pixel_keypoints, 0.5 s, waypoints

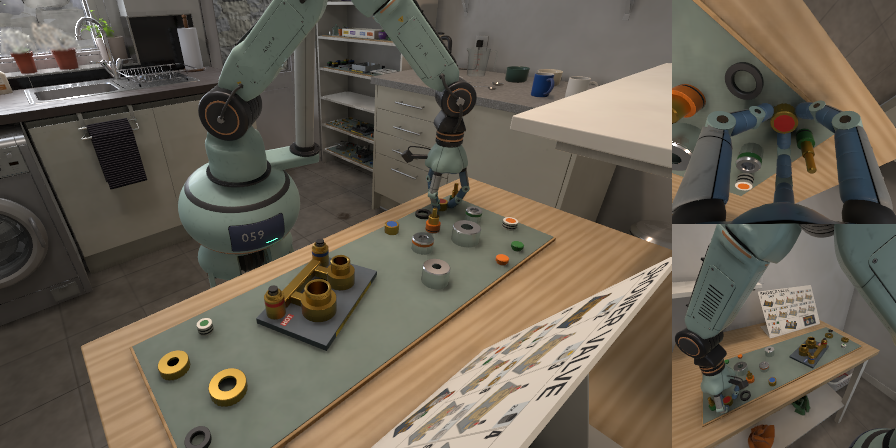R 258 -55 941, 2 85 52, 63 -42 65, 31, tips 0 -22 147, 21 12 146, -20 12 147. Base. Camera 469, -2 -86 -51

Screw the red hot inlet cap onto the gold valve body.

R609396501601469507606462493t500516493i483490492m519489490 B500500500
